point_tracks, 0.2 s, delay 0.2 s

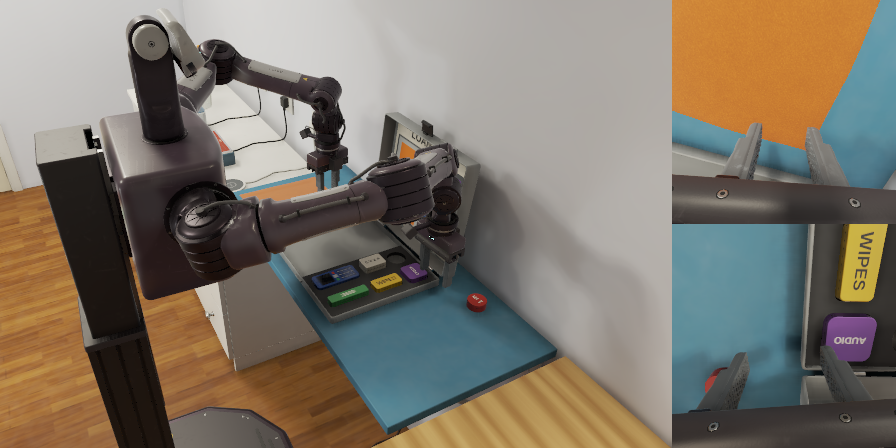R 228 112 1301, 0 83 55, -55 -46 69, 66. L -23 -98 1604, 0 84 55, 76 -36 54, 40. Base. Camera 1700, 0 -83 -55
0: (439.9, 228.3, 1.235)
1: (447.7, 281.8, 1.272)
2: (422.3, 262.4, 1.331)
10: (326.6, 149.5, 1.538)
11: (335.0, 184.7, 1.620)
12: (318.7, 191.6, 1.588)
base: (0.000, 0.000, 0.000)

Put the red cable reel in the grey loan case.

0: (478.5, 240.0, 1.208)
1: (486.7, 293.4, 1.248)
2: (455.9, 274.7, 1.302)
10: (326.8, 149.6, 1.538)
11: (335.1, 184.8, 1.621)
12: (318.8, 191.7, 1.588)
